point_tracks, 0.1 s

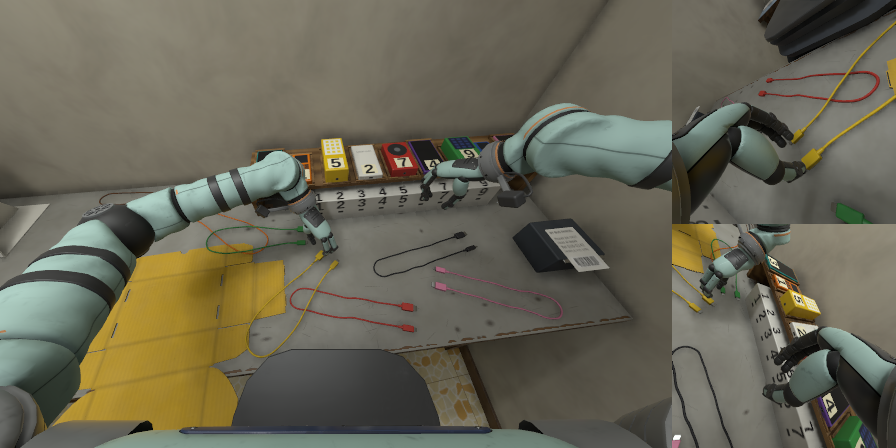R 210 -51 466, 0 59 81, -71 -57 41, 26, tips 13 20 105, 20 59 105, 5 58 105. L -40 55 564, 0 59 80, -79 -50 37, 29, tips 13 -18 104, 20 -60 106, 5 -60 105. Base. Head 0 48. Camera 539, 0 -59 -81
0: (462.6, 149.3, 0.369)
1: (446.0, 204.5, 0.457)
2: (426.3, 193.1, 0.476)
3: (0.013, 0.020, 0.105)
4: (0.020, 0.059, 0.105)
5: (0.005, 0.058, 0.105)
10: (315.6, 215.3, 0.467)
11: (311.6, 239.9, 0.573)
12: (326.5, 250.3, 0.555)
13: (0.013, -0.018, 0.104)
14: (0.020, -0.060, 0.106)
15: (0.005, -0.060, 0.105)
base: (0.000, 0.000, 0.000)
head: (-0.001, 0.839)

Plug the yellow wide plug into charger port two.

5: (0.005, 0.059, 0.105)
10: (315.0, 223.1, 0.481)
11: (311.1, 245.3, 0.587)
12: (325.8, 255.7, 0.570)
13: (0.013, -0.019, 0.105)
